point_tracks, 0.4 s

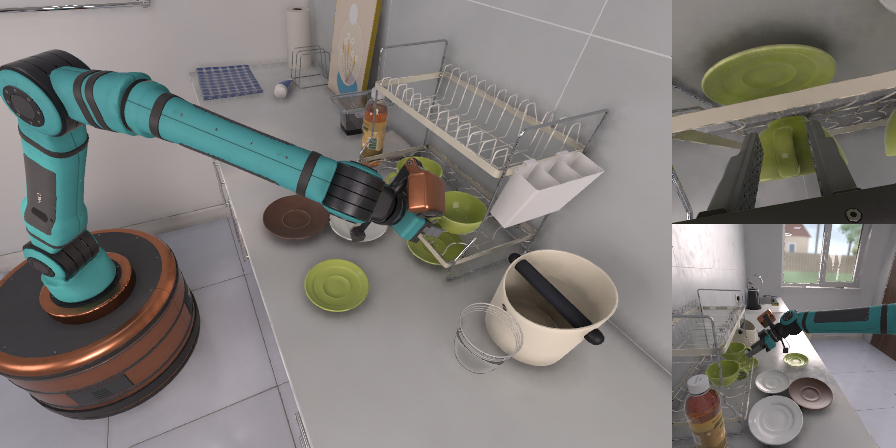R 189 0 685, 72 23 65, -41 -62 67, 37. Camera 1388, 2 -73 -68
0: (391.7, 208.0, 0.607)
1: (436.6, 232.1, 0.666)
2: (420.1, 214.8, 0.704)

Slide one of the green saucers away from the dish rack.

0: (369.3, 210.2, 0.585)
1: (416.5, 235.1, 0.646)
2: (401.8, 218.1, 0.681)
